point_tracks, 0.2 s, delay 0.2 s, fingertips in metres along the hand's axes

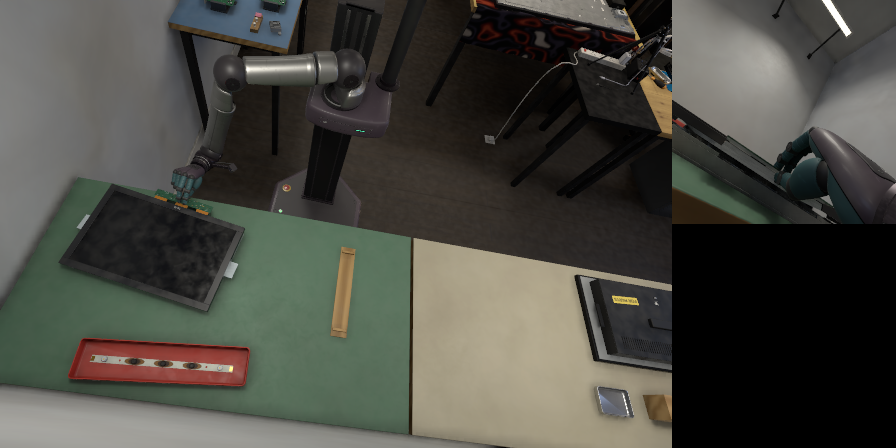R -496 -76 1113, -29 95 -13, 6 -12 -99, 0, tips 15 41 124, 23 52 124, 6 52 123, -10 43 55, -22 42 51. Base. Camera 1922, 16 -46 -87
0: (195.4, 165.6, 1.129)
1: (183.7, 200.3, 1.123)
2: (181.3, 199.1, 1.104)
3 thumb: (0.015, 0.041, 0.124)
4 index: (0.023, 0.052, 0.124)
5 middle: (0.006, 0.052, 0.123)
6 ring: (-0.010, 0.043, 0.055)
7 little: (-0.022, 0.042, 0.051)
base: (0.000, 0.000, 0.000)

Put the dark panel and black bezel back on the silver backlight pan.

0: (195.5, 165.8, 1.128)
1: (182.0, 199.9, 1.123)
2: (179.5, 198.7, 1.103)
3 thumb: (0.023, 0.088, 0.090)
4 index: (0.017, 0.026, 0.109)
5 middle: (0.004, 0.027, 0.106)
6 ring: (-0.010, 0.043, 0.056)
